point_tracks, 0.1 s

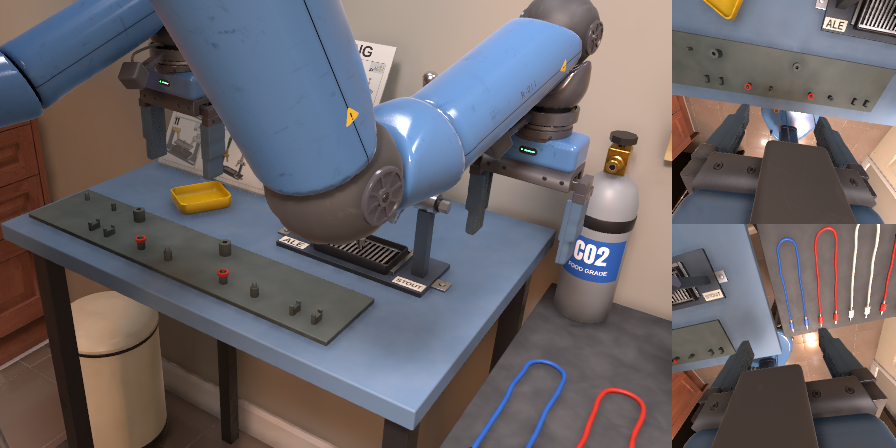R 204 12 756, -5 89 46, 82 30 -48, 94. L -202 -88 906, -5 89 46, 82 30 -48, 94. Base. Camera 1360, 4 -89 -46
0: (537.9, 131.5, 0.701)
1: (470.8, 218.7, 0.784)
2: (568.6, 249.9, 0.729)
10: (177.9, 67.7, 0.850)
11: (214.7, 167.9, 0.878)
12: (153.4, 146.6, 0.933)
base: (0.000, 0.000, 0.000)

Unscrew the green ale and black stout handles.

0: (532.6, 128.4, 0.701)
1: (466.6, 216.3, 0.784)
2: (564.2, 246.7, 0.729)
10: (173.9, 67.2, 0.852)
11: (211.2, 167.2, 0.879)
12: (150.3, 146.3, 0.935)
base: (0.014, -0.037, 0.025)
